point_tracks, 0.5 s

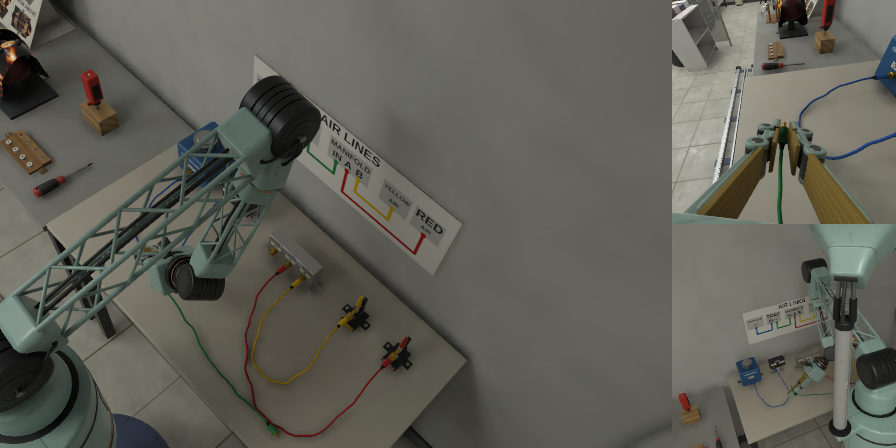R -522 79 1694, -62 -16 76, 77 -32 56, 13. Base. Camera 2455, 14 -54 -83
0: (161.0, 261.5, 1.603)
1: (137.1, 254.3, 1.685)
2: (148.6, 250.1, 1.704)
base: (0.000, 0.000, 0.000)

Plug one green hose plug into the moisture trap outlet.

0: (144.5, 224.7, 1.619)
1: (125.7, 223.2, 1.709)
2: (132.9, 222.3, 1.721)
